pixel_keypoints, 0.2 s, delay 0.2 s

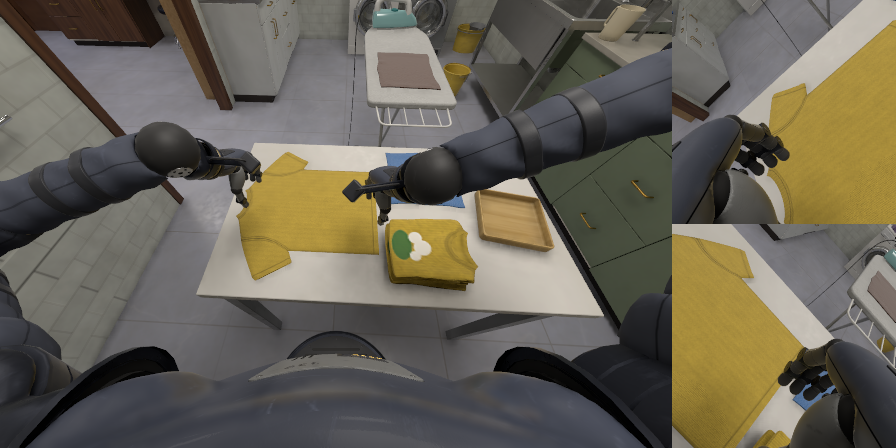R 92 -39 510, 0 54 84, -20 -82 53, 59, tips 15 10 125, 21 84 125, 4 83 125, -12 84 122, -27 83 109. L -202 -81 530, 0 54 84, -14 83 -54, 63, tips 15 -8 124, 21 -85 125, 4 -87 125, -12 -85 121, -27 -83 111. Base. Head 0 57. Camera 592, 0 -54 -84

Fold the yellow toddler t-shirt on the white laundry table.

R545435564540502565532474538t500513500i500489500m500489500r500489500l500490500 L399419557412488558422458536t500491500i500508500m500509500r500508500l499494499 E499500
